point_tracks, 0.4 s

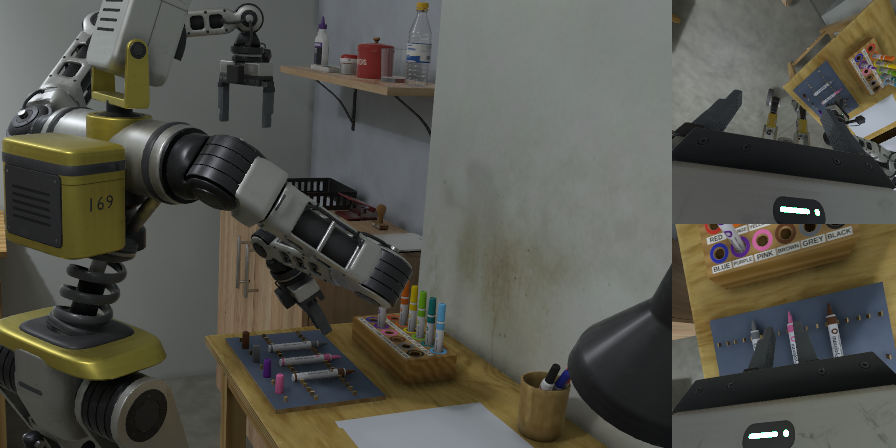R -28 197 1609, 43 81 40, 38 24 -89, 26. L -195 -225 1759, -6 97 23, 81 18 -55, 110. Base. Camera 1400, 6 -97 -23
0: (292.6, 275.7, 1.561)
1: (316.3, 319.5, 1.630)
2: (325.0, 327.7, 1.589)
10: (245.7, 60.6, 1.732)
11: (267.3, 121.1, 1.723)
12: (221.5, 114.5, 1.795)
base: (0.000, 0.000, 0.000)

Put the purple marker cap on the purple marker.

0: (268.9, 280.0, 1.503)
1: (272.6, 335.5, 1.558)
2: (280.4, 344.5, 1.517)
10: (245.7, 60.7, 1.732)
11: (267.3, 121.2, 1.723)
12: (221.5, 114.6, 1.795)
